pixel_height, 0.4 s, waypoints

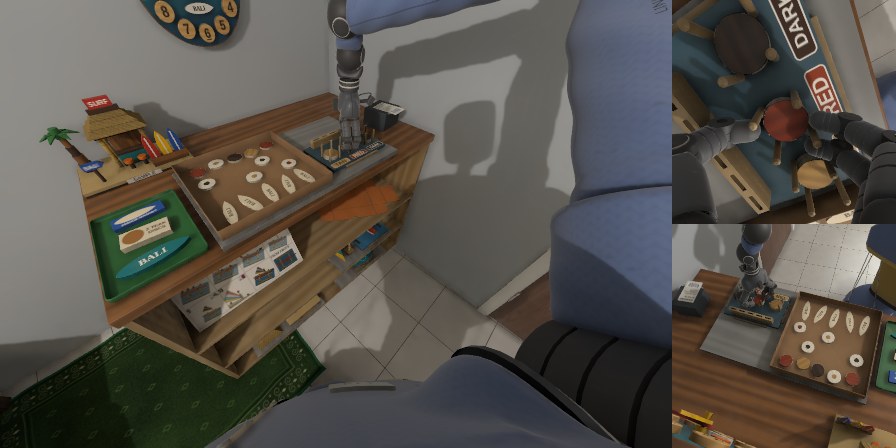R 38 408 753, 0 100 1, 18 1 -98, 48, tips 0 -36 159, 15 35 160, -15 34 160. Base. Camera 456, 0 74 67, 100 0 0

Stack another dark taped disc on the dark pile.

R342126112500501500501t500500500i500500500m500500500 B500500500
